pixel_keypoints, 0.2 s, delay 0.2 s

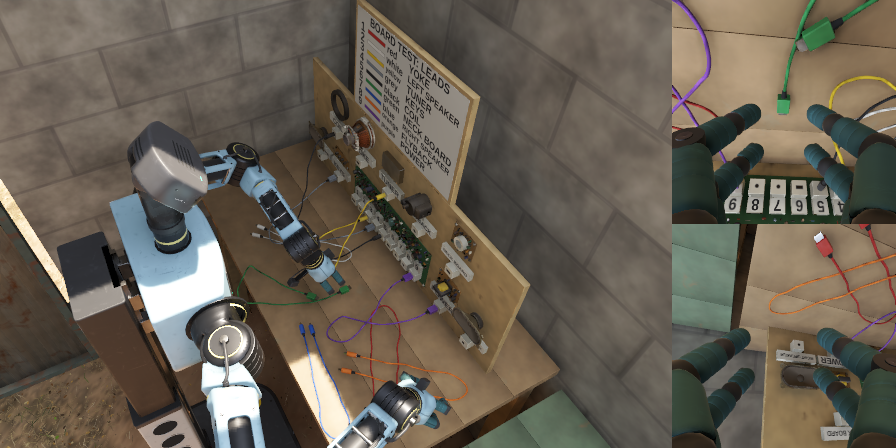R 187 370 1158, 38 23 90, -74 -50 44, 50, tips 19 -33 131, 19 33 131, -19 33 131, -19 -33 131. L -14 152 1504, 32 46 83, -54 -63 56, 34, tips 18 25 131, 19 -26 131, -19 -25 131, -19 25 131. Base. Camera 1318, 0 -66 -75

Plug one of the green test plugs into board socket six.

R572764500601777499572742501t500500501i500500500m500501500r500500500 L476573522497576515504592520t500492499i500509498m500509498r500491498 B500500500
